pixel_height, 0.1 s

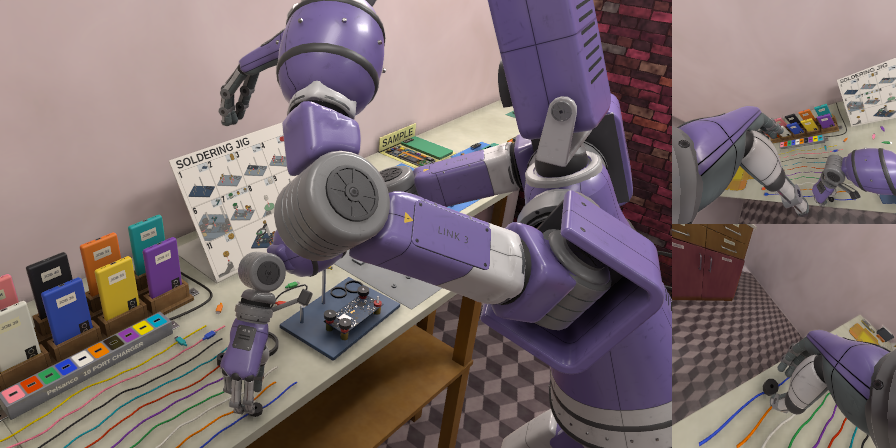R -126 837 788, 0 100 0, -27 0 -96, 35, tips 15 22 124, 23 72 125, 7 72 125, -10 41 66. L -79 336 834, 0 100 0, 94 0 -34, 96, tips 15 12 123, 21 -106 124, 4 -106 125, -13 -107 122. Base. Camera 877, 1 52 85, 100 -3 0

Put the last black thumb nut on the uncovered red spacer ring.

R253402025500500500497t500502500i500498500m500497500r500500500 L273118541
